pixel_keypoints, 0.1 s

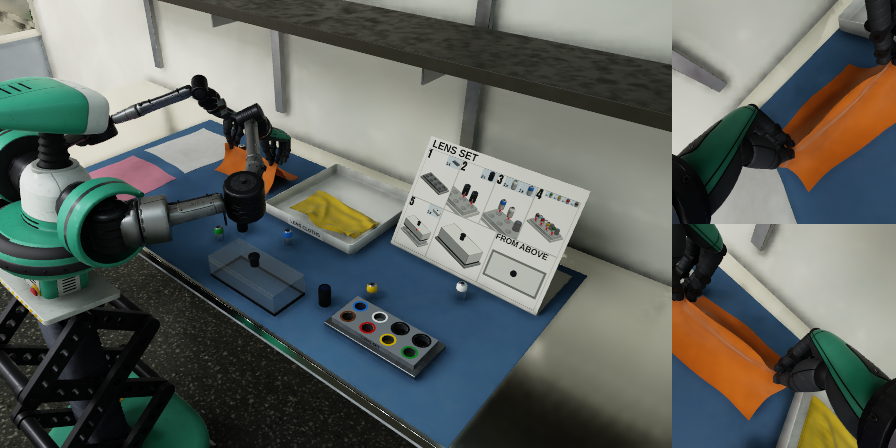R -192 -197 1761, 0 79 61, 52 -52 68, 0, tips 15 37 126, 21 52 126, 4 51 126, -13 47 122, -28 49 109. L -331 -259 1874, -7 88 48, -78 25 -57, 0, tips 15 -38 126, 22 -51 126, 4 -49 126, -13 -47 122, -28 -49 110. Base. Camera 906, 0 -83 -55

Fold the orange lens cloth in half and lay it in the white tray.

R433340492435395494438390493t501516495i499493498m500495497r500500500l500500500 L393316489394371493399368493t501486495i499508497m500504498r500500500l500500500
